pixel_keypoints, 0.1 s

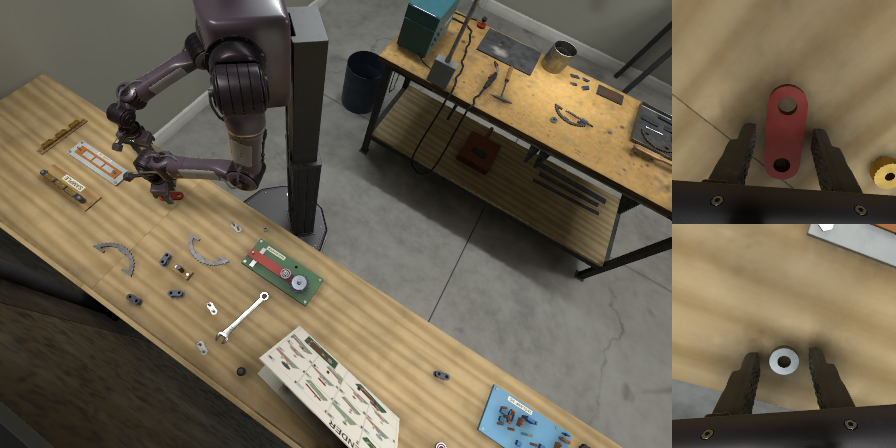R -744 -278 1312, -11 41 90, -98 -19 -4, 42. L -618 -109 1250, -11 41 90, -12 -91 40, 47. Base. Camera 1967, 11 -42 -90

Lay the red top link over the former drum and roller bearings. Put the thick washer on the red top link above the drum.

R297363502315394501306392502 L323429502336448498334463505 B500500500
